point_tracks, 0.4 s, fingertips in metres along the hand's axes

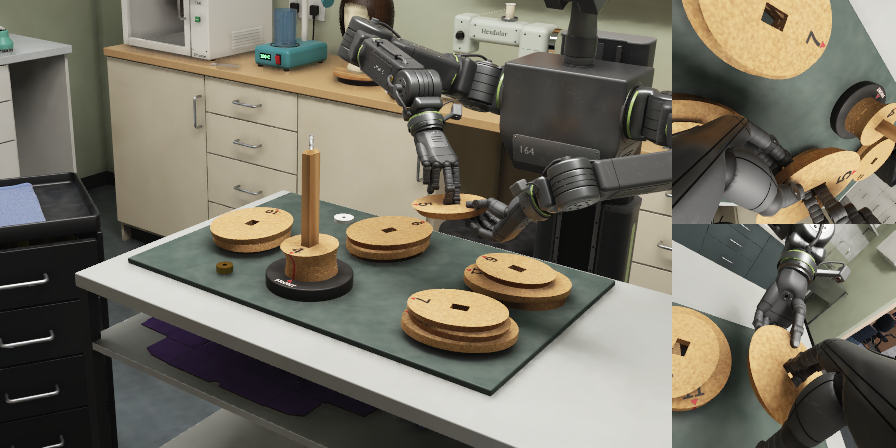R 188 -48 1658, -1 95 33, 33 31 -89, 76, tips 13 -11 103, 18 84 106, 3 72 106, -8 33 56, -18 33 50. L 229 -20 1594, -69 -30 66, 9 -94 -32, 9, tips 13 -28 104, 18 -49 106, 4 -49 105, -11 -46 102, -23 -45 92. Base. Camera 1591, 2 -93 -36
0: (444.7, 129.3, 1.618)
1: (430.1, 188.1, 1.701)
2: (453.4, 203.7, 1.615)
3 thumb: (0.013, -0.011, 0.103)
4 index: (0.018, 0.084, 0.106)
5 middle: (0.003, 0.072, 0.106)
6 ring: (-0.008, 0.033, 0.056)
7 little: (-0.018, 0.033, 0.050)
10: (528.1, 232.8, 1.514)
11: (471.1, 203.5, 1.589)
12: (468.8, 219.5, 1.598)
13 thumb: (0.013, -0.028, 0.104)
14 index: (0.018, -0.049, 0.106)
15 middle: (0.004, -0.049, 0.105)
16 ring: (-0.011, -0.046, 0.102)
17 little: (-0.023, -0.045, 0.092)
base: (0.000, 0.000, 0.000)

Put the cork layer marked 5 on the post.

0: (445.6, 128.1, 1.627)
1: (433.2, 185.9, 1.713)
2: (450.9, 202.8, 1.620)
3 thumb: (0.013, -0.012, 0.102)
4 index: (0.019, 0.088, 0.105)
5 middle: (0.003, 0.085, 0.105)
6 ring: (-0.008, 0.034, 0.056)
10: (528.7, 233.1, 1.514)
11: (471.2, 206.2, 1.590)
12: (469.6, 217.3, 1.596)
13 thumb: (0.014, -0.042, 0.099)
14 index: (0.018, -0.040, 0.102)
15 middle: (0.004, -0.046, 0.104)
16 ring: (-0.010, -0.044, 0.102)
